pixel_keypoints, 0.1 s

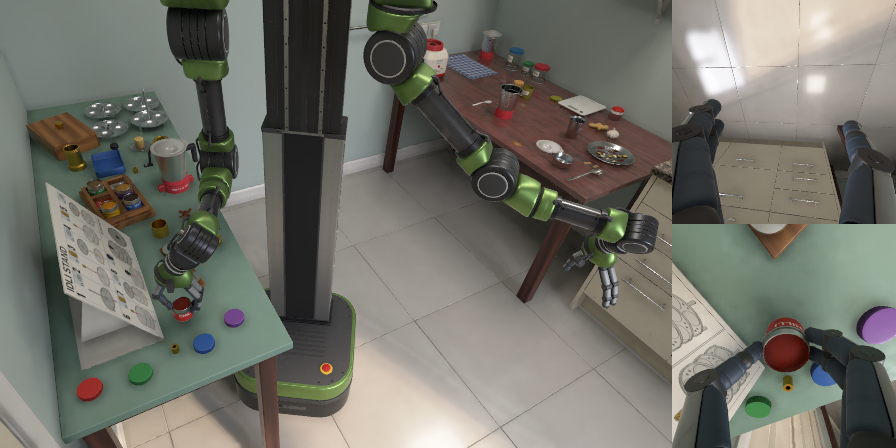R -402 210 1174, -7 75 65, 100 1 8, 41, tips 0 -29 145, 12 30 146, -12 30 147. L 683 161 1230, 7 79 61, -37 -54 75, 126, tips 0 75 145, 12 -74 147, -12 -74 147. Base. Camera 1012, 6 -75 -66

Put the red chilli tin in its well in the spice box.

R322548496321594500338599493t500520493i500482495m500481495 L761537500 B500500500
